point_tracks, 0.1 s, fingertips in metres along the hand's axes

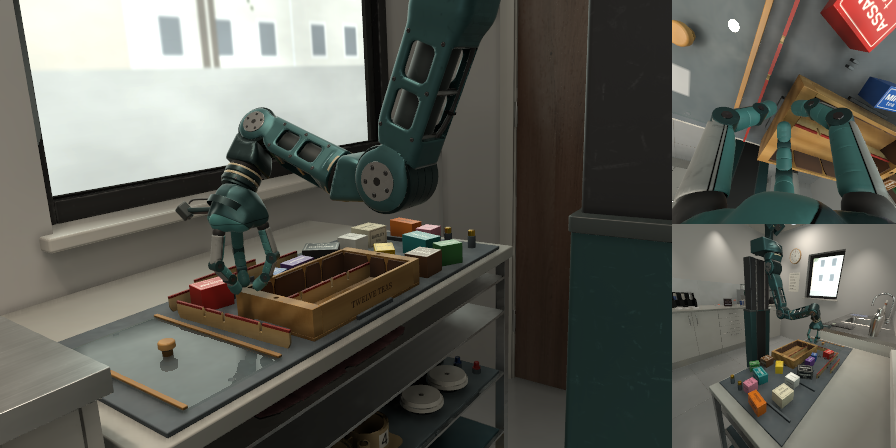R -146 93 953, 8 97 23, 67 -22 71, 22, tips 0 -19 152, 17 10 153, -17 10 152. Base. Camera 381, -6 -97 -22
0: (236.2, 208.3, 0.925)
1: (234.6, 284.3, 0.938)
2: (254.7, 276.8, 0.968)
3 thumb: (0.000, -0.019, 0.152)
4 index: (0.017, 0.010, 0.153)
5 middle: (-0.017, 0.010, 0.152)
base: (0.000, 0.000, 0.000)

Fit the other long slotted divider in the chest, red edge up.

0: (223.2, 219.4, 0.912)
1: (221.0, 296.6, 0.923)
2: (240.7, 288.6, 0.955)
4 index: (0.017, 0.009, 0.153)
5 middle: (-0.017, 0.009, 0.152)
